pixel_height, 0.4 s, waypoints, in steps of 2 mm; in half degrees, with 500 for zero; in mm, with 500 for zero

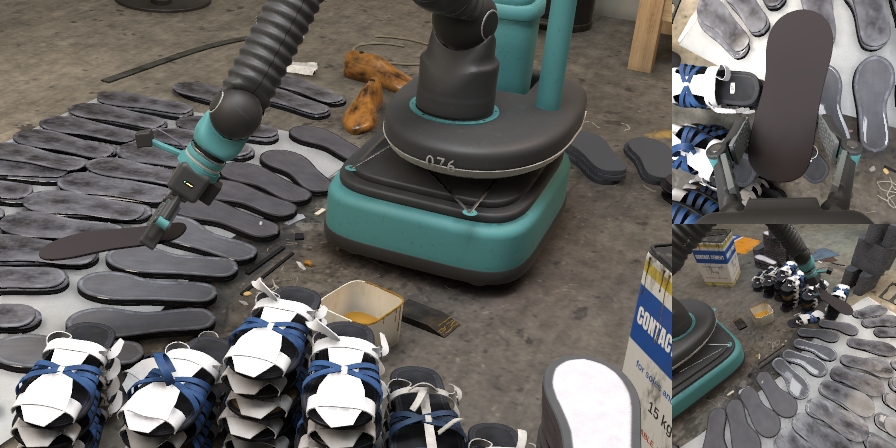R -236 806 1557, -53 84 -12, 0 14 99, 78. Camera 1044, 3 44 90, 100 -6 0

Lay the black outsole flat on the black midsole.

R163213099504511495491
